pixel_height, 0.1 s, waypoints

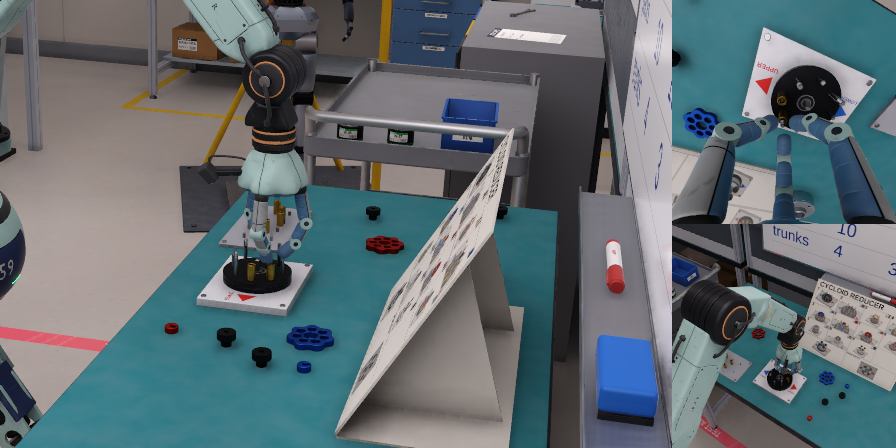R -64 582 1474, 1 100 0, 35 -1 94, 16, tips 0 -16 147, 14 8 146, -14 8 146. Base. Camera 656, 2 34 94, 100 -5 0

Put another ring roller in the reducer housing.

R271226093500501500504t500498500i502501500m500500500
